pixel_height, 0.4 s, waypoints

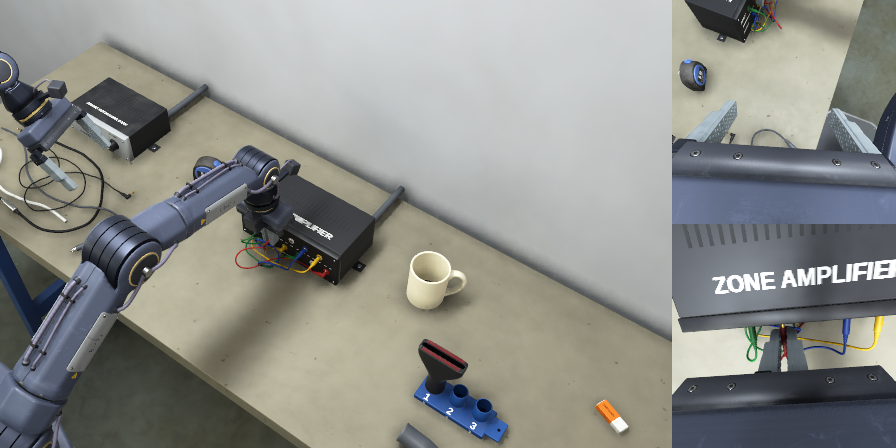R -94 1160 956, 8 99 11, 81 0 -58, 6. L -439 996 992, 58 79 -20, -32 0 -95, 110. Camera 1233, 3 76 65, 100 -3 0

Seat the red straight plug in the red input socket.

R273232073501501499494
